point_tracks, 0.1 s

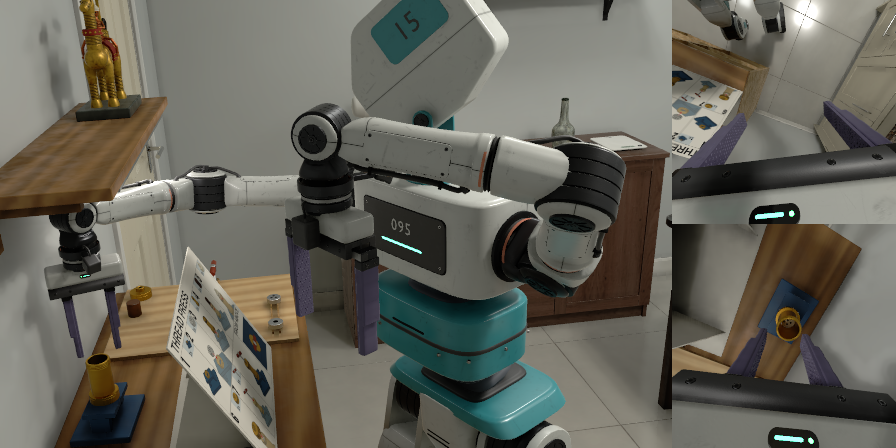R -442 225 1320, 5 93 36, -91 19 -36, 56. L -2 132 939, 5 93 35, 60 25 -76, 128. Base. Camera 810, -6 -94 -35
0: (86.0, 285.8, 1.277)
1: (118.2, 338.8, 1.334)
2: (76.1, 349.0, 1.306)
10: (328.1, 238.7, 0.896)
11: (369.1, 343.9, 0.883)
12: (301.6, 304.0, 0.995)
base: (0.000, 0.000, 0.000)

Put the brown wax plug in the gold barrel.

0: (94.1, 275.9, 1.315)
1: (123.7, 326.2, 1.378)
2: (83.8, 337.5, 1.344)
10: (328.0, 238.5, 0.897)
11: (369.1, 343.7, 0.883)
12: (301.5, 303.9, 0.995)
